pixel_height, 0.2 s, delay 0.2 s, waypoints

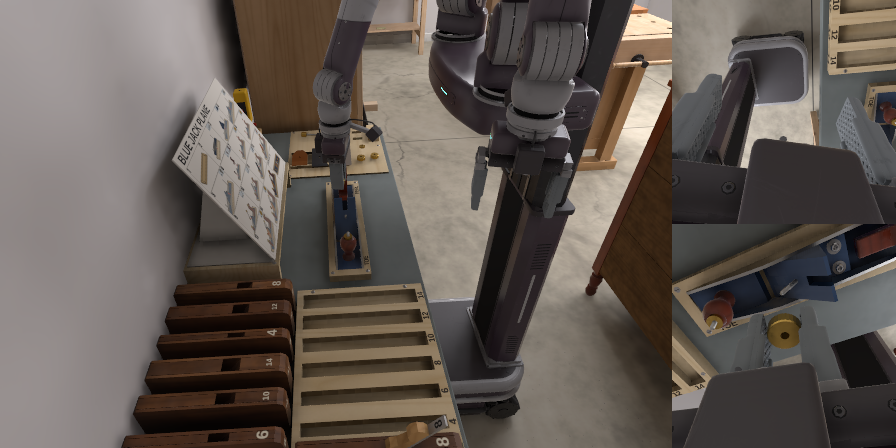R -19 547 862, 1 100 2, 15 -2 99, 26. L 249 393 536, 0 100 1, -97 0 24, 94. Base. Camera 716, -3 62 79, 100 5 0

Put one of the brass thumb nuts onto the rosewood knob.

R334217119498485500495 L511202322500501500500 B500500500
